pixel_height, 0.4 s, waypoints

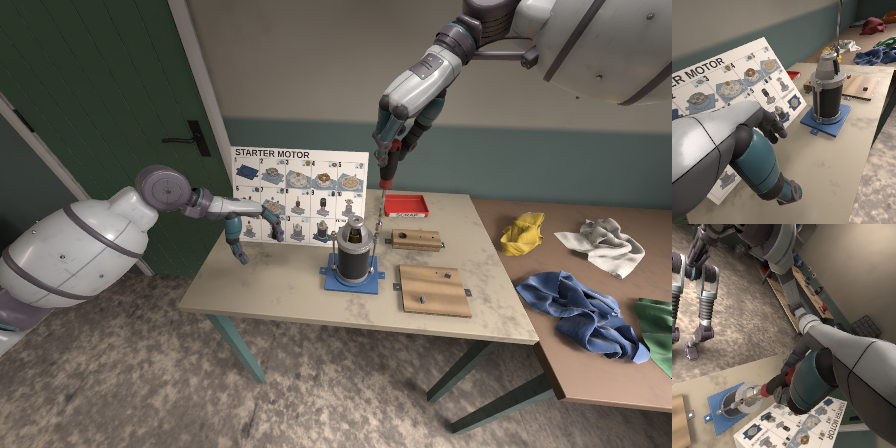R 106 224 427, -15 98 12, -85 -6 -53, 11, tips 21 37 152, 24 82 154, 9 55 79. L -197 486 433, 23 95 -20, -66 0 -75, 84, tips 22 -6 153, 34 -110 155, 9 -110 154. Base. Camera 612, 0 69 73, 100 0 0

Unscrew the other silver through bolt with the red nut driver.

R392146404500540500489t506540483i508459481m500500501 L260245126500500500501t500500500i500500500m500500500 B500500500
